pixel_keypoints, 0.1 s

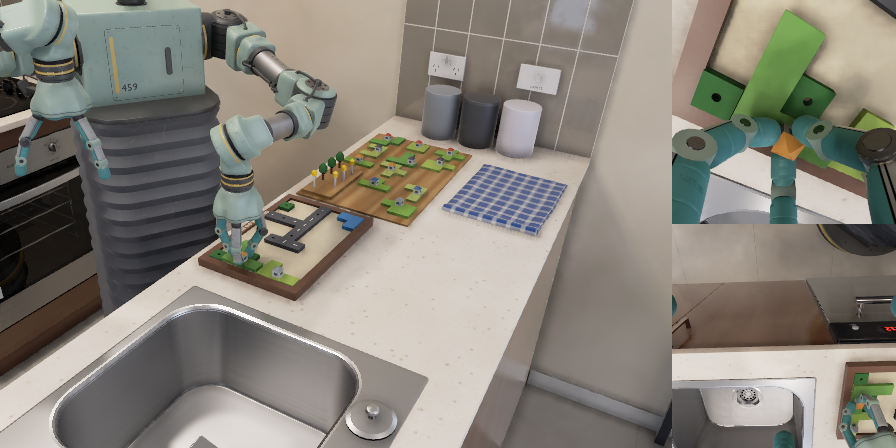R -468 -112 1084, -5 87 50, 87 -21 45, 142, tips 0 -82 147, 71 41 147, -71 41 147. L -188 58 1203, -5 86 51, 86 -23 46, 13, tips 0 15 146, 11 -5 144, -14 -9 146. Base. Camera 694, 5 -87 -49

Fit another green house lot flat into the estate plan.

L402467503409544500399548505t500494497i499500499m505507497 B500500500
